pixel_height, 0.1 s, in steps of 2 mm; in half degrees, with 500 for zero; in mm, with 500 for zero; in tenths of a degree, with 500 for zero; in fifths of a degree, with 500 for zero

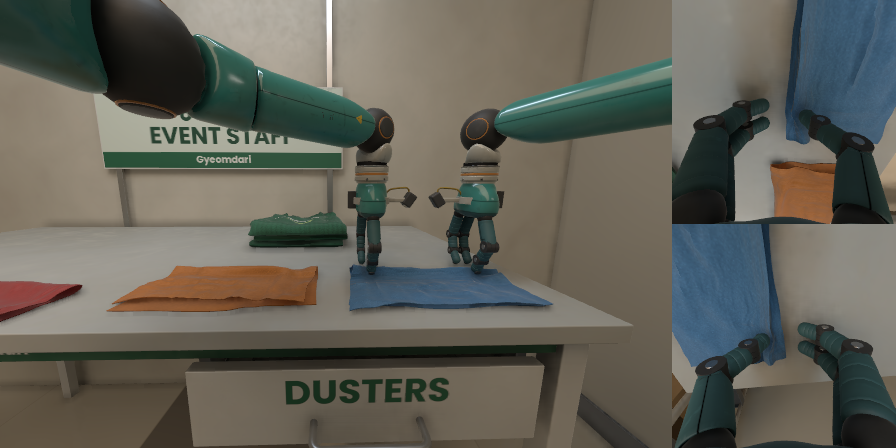R 257 134 418, 0 100 4, 0 -4 100, 31, tips 0 -25 146, 12 23 147, -12 23 147. L 64 134 415, 0 100 4, 1 4 -100, 32, tips 0 25 145, 12 -24 146, -12 -24 147. Base. Head 0 9. Camera 961, 0 15 99, 100 0 0

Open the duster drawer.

R467259414501500500507t500496500i500504500m500504500 L368259414501500500507t500503500i500497500m500497500 B500500500 E499500
